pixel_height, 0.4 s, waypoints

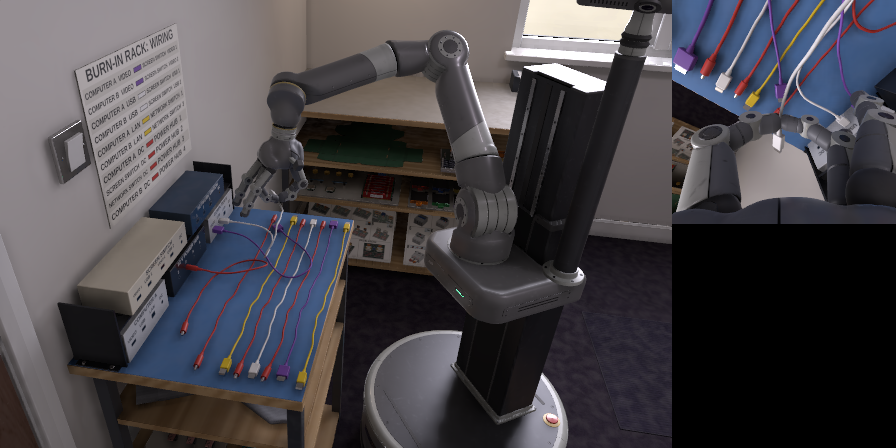R -134 678 1206, -12 99 -6, -88 -13 -46, 0, tips 0 -15 158, 30 95 176, 0 5 160, -30 95 176. Base. Camera 756, 1 52 85, 100 -3 0

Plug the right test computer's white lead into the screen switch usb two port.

R286189072500552500500t500504498i500500500m500493496r500500500 B500500500
